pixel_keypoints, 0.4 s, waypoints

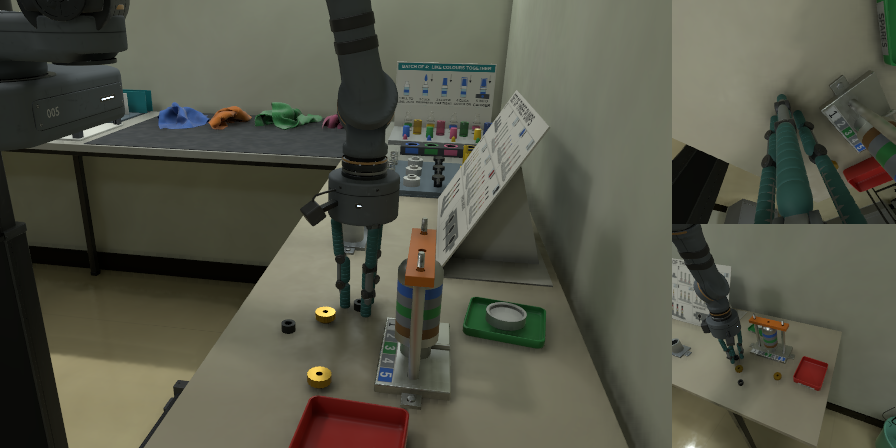R 37 116 860, -1 94 35, 98 8 -16, 30. Base. Camera 429, 1 -93 -36

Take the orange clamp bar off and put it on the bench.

R527423464508539466542543466 B500500500
